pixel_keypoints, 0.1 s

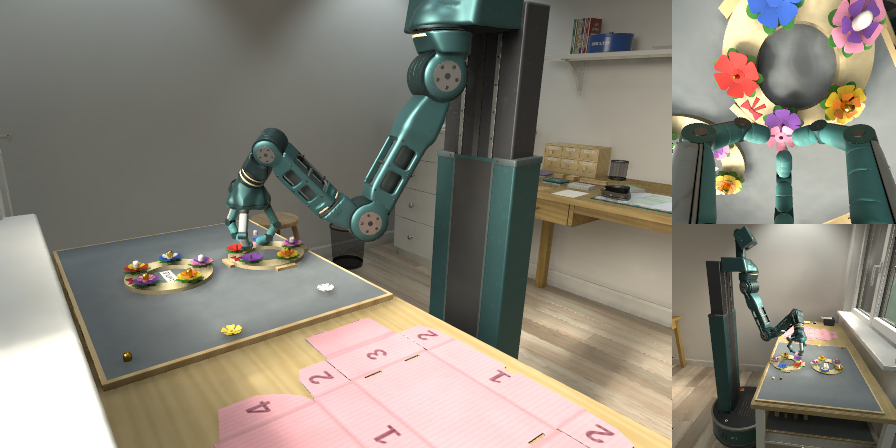R -194 51 1101, 0 96 28, 81 16 -56, 26, tips 0 -25 136, 17 10 136, -16 9 136. Base. Camera 416, 0 -96 -28

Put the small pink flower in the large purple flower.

R412455500409529498421533501t500500500i499499500m500499500
